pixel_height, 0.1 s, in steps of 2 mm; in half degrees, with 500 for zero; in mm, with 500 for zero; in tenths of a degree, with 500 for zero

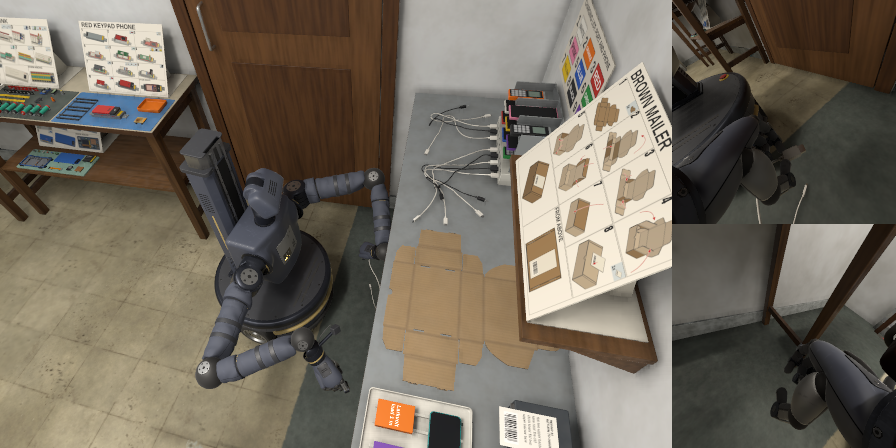R -64 1367 459, 31 94 14, 42 0 -91, 13, tips 17 28 106, 17 67 108, 6 43 74, -10 40 66, -22 39 60. L 65 1539 1074, 16 96 23, 81 0 -58, 4, tips 18 -33 106, 18 -60 108, 6 -45 62, -10 -43 56, -22 -42 51. Base. Camera 1804, -5 77 63, 100 6 0

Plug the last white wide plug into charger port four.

R343377219500500500501t500499500i500501499m500500500r500500500l500500500 L370252141499519501496t501491496i502510495m500501501r500500500l500500500 B500500500
